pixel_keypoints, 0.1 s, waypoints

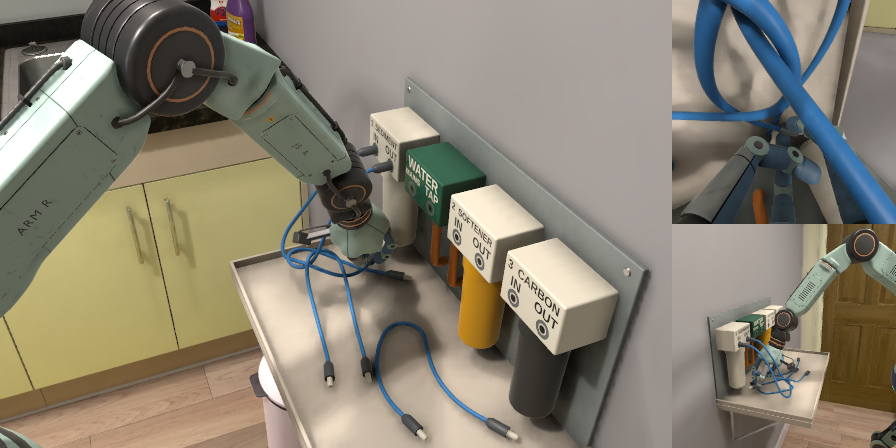R 57 57 1111, 21 49 85, 35 -85 40, 20, tips 0 28 102, 12 5 148, -12 5 148. Camera 1564, -2 -82 -58

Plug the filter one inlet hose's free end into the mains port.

R510490460525555465530535459t500500500i484498492m516497492
